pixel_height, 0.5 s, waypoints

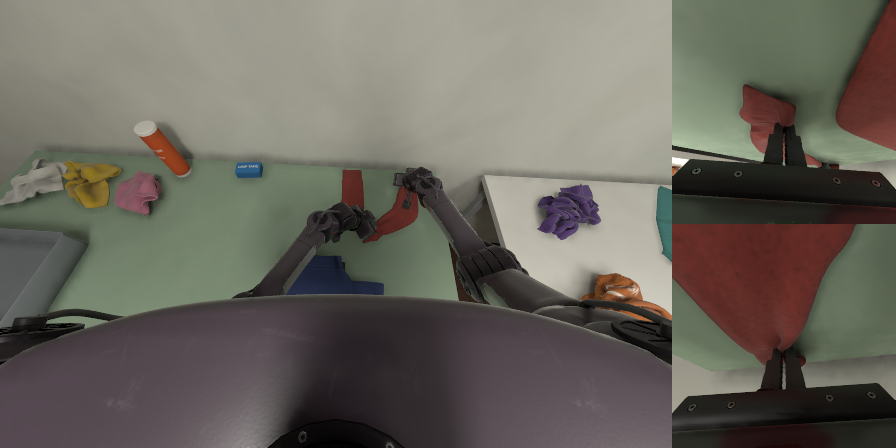R 277 725 580, 9 79 61, -99 1 14, 4. L 134 724 375, 56 79 27, -44 1 90, 3. Base. Head 0 62. Camera 743, 0 88 47, 100 0 0

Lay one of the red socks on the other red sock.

R398171112499497501502 L364224113501497502497 B500500500
